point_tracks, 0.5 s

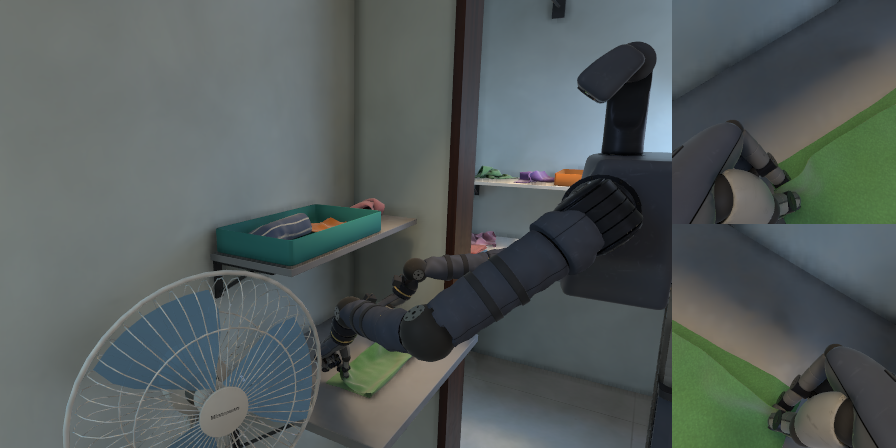R 143 337 1432, 5 99 -10, -87 9 49, 0, tips 16 43 125, 17 54 126, 6 45 63, -10 43 56, -22 42 51. L 18 377 1237, 29 91 29, 77 -4 -64, 0, tips 15 -40 125, 16 -52 126, 7 -45 63, -10 -43 56, -22 -42 51. Base. Camera 1419, 0 -98 -21
0: (381.2, 296.1, 1.444)
1: (386.5, 337.3, 1.427)
2: (380.3, 337.1, 1.437)
3: (0.016, 0.043, 0.125)
4: (0.017, 0.054, 0.126)
5: (0.006, 0.045, 0.063)
6: (-0.010, 0.043, 0.056)
7: (-0.022, 0.042, 0.051)
10: (328.3, 331.3, 1.202)
11: (345.2, 372.0, 1.230)
12: (339.1, 370.8, 1.243)
13: (0.015, -0.040, 0.125)
14: (0.016, -0.052, 0.126)
15: (0.007, -0.045, 0.063)
16: (-0.010, -0.043, 0.056)
17: (-0.022, -0.042, 0.051)
base: (0.000, 0.000, 0.000)

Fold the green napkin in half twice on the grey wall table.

0: (376.2, 299.2, 1.454)
1: (382.0, 340.1, 1.437)
2: (375.9, 339.9, 1.447)
3: (0.016, 0.058, 0.120)
4: (0.019, 0.038, 0.121)
5: (0.006, 0.044, 0.063)
6: (-0.011, 0.043, 0.055)
10: (323.4, 335.2, 1.212)
11: (341.3, 375.3, 1.239)
12: (335.3, 374.3, 1.252)
13: (0.016, -0.055, 0.120)
14: (0.019, -0.039, 0.121)
16: (-0.011, -0.044, 0.055)
17: (-0.021, -0.041, 0.051)
